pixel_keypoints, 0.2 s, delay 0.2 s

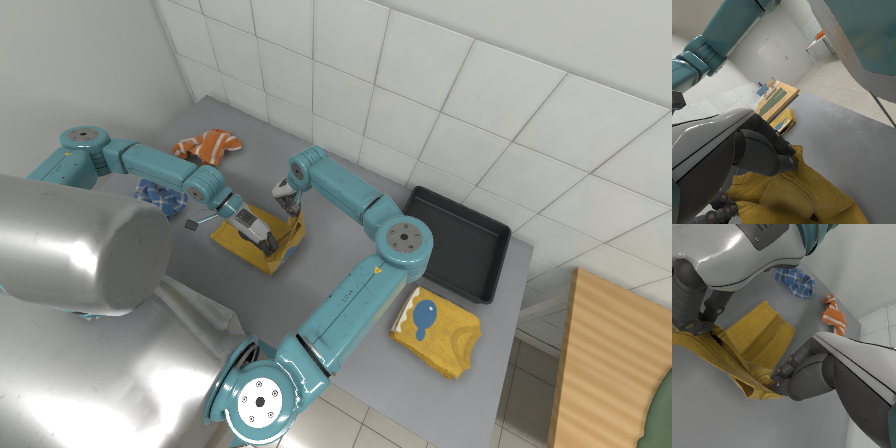R -115 -33 852, 20 60 78, -84 -30 44, 0, tips 14 41 125, 22 49 125, 5 49 125. L -178 68 793, 20 59 78, -85 -30 44, 0, tips 15 -38 126, 22 -51 126, 7 -50 125. Base. Camera 1692, 7 -47 -88

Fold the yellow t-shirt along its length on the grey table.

R438428494457477492451474493t506539478i497474486m500488493 L405489492423530491429533490t505458477i496527485m498512493 B500500500
